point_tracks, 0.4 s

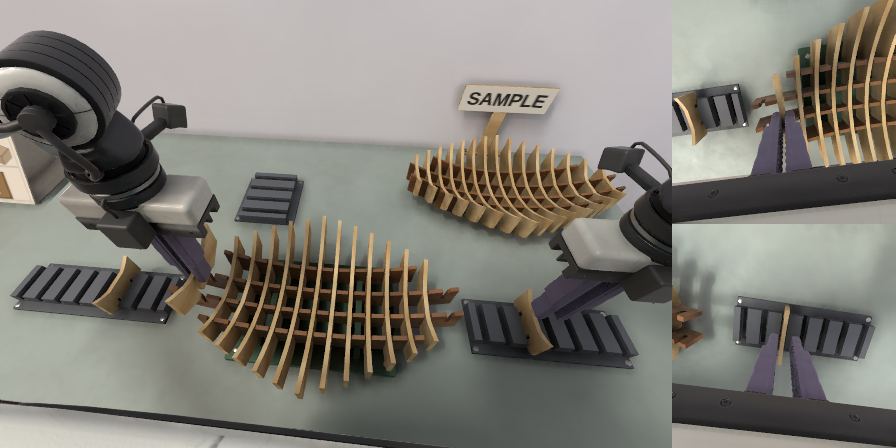R 303 118 391, 0 63 78, 100 7 -6, 17. L -199 67 401, -1 63 78, 100 7 -5, 5. Base. Camera 470, 0 -63 -78
0: (618.7, 263.0, 0.297)
1: (537.4, 306.2, 0.392)
2: (564.8, 308.5, 0.390)
10: (154.8, 215.7, 0.307)
11: (204.7, 270.5, 0.400)
12: (187.9, 269.1, 0.402)
base: (0.000, 0.000, 0.000)

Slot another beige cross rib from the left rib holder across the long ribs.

0: (616.4, 264.4, 0.299)
1: (536.0, 307.0, 0.394)
2: (563.4, 309.3, 0.391)
10: (156.3, 219.3, 0.311)
11: (204.2, 272.4, 0.405)
12: (190.8, 271.3, 0.406)
